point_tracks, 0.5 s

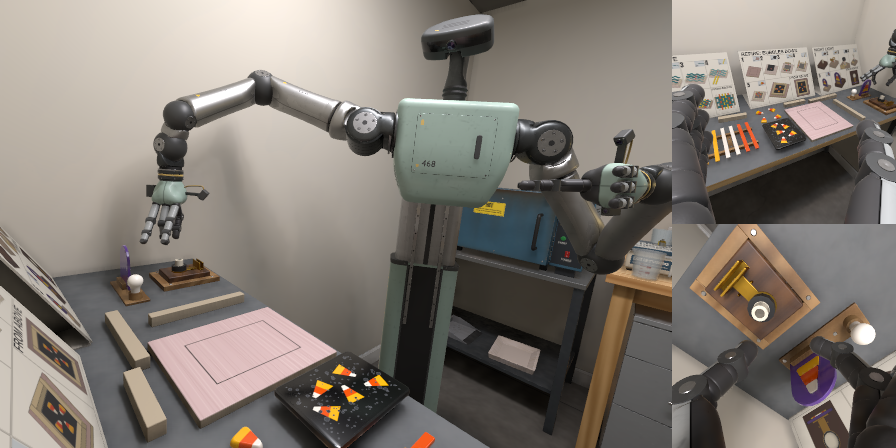R -440 31 827, -8 98 16, 13 17 -98, 46, tips 0 -33 145, 23 102 129, 0 31 147, -23 101 131. L 387 -63 517, -95 5 -32, -32 -13 94, 126, tips 0 76 145, 23 -74 147, 0 -74 147, -23 -74 147. Base. Camera 338, 8 -98 -17
0: (169.9, 189.6, 0.808)
1: (174.8, 232.2, 0.859)
2: (165.0, 237.3, 0.794)
3: (0.000, -0.033, 0.145)
4: (0.023, 0.102, 0.129)
5: (0.000, 0.031, 0.147)
6: (-0.023, 0.101, 0.131)
10: (614.6, 184.7, 0.555)
11: (527.6, 184.6, 0.585)
12: (619.2, 186.5, 0.448)
13: (0.000, 0.076, 0.145)
14: (0.023, -0.074, 0.147)
15: (0.000, -0.074, 0.147)
16: (-0.023, -0.074, 0.147)
base: (0.000, 0.000, 0.000)

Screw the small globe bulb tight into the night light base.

0: (153.7, 190.5, 0.754)
1: (144.8, 236.8, 0.784)
2: (163.9, 240.8, 0.760)
4: (0.023, 0.103, 0.129)
6: (-0.023, 0.104, 0.128)
10: (614.5, 184.8, 0.555)
11: (527.6, 184.5, 0.585)
12: (619.1, 186.4, 0.448)
